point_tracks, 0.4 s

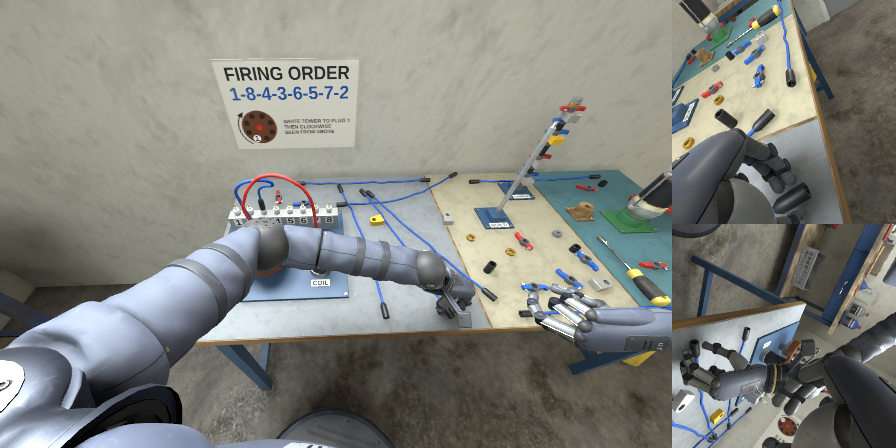R 368 126 446, -23 -39 89, -90 43 -5, 28, tips 15 25 124, 24 68 125, 7 69 125, -10 40 66, -22 39 60. L 282 213 644, 2 72 69, -95 24 -22, 24, tips 15 -28 124, 23 -66 126, 6 -66 125, -10 -40 66, -21 -40 59. Base. Camera 638, 0 -67 -74
0: (635.2, 354.2, 0.339)
1: (559.0, 289.6, 0.447)
2: (535.0, 301.9, 0.445)
3: (0.015, 0.025, 0.124)
4: (0.024, 0.068, 0.125)
5: (0.007, 0.069, 0.125)
6: (-0.010, 0.040, 0.066)
7: (-0.022, 0.039, 0.060)
10: (462.9, 280.9, 0.561)
11: (440.0, 310.7, 0.639)
12: (454.8, 305.2, 0.649)
13: (0.015, -0.028, 0.124)
14: (0.023, -0.066, 0.126)
15: (0.006, -0.066, 0.125)
16: (-0.010, -0.040, 0.066)
17: (-0.021, -0.040, 0.059)
base: (0.000, 0.000, 0.000)

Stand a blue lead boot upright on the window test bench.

0: (635.2, 354.2, 0.339)
1: (559.1, 289.6, 0.447)
2: (535.0, 302.0, 0.445)
5: (0.006, 0.069, 0.125)
7: (-0.021, 0.039, 0.060)
10: (462.2, 281.7, 0.564)
11: (440.7, 310.9, 0.643)
12: (453.2, 306.2, 0.651)
13: (0.015, -0.031, 0.124)
14: (0.023, -0.061, 0.126)
15: (0.006, -0.062, 0.125)
17: (-0.021, -0.039, 0.060)
